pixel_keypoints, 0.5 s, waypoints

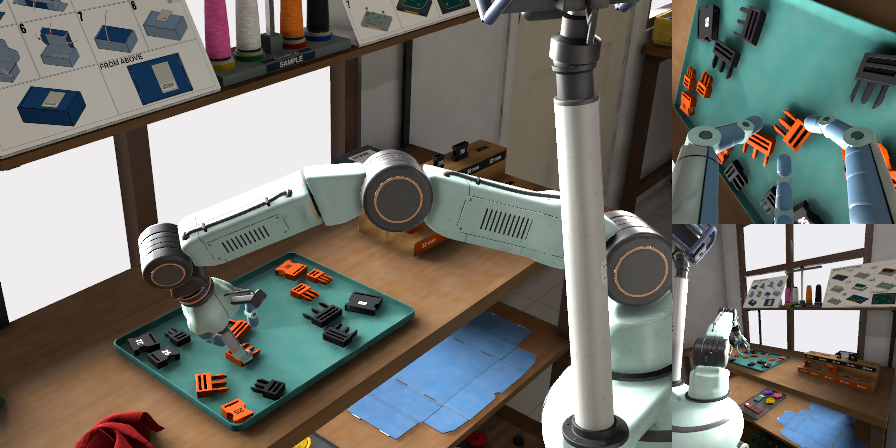R -162 191 1447, 35 57 74, -56 76 -33, 54, tips 0 -36 146, 30 17 147, -30 18 147. Base. Camera 879, -1 -89 -46

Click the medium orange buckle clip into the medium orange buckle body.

R371631508414663505394705509t500510500i495497500m508495500 B500500500
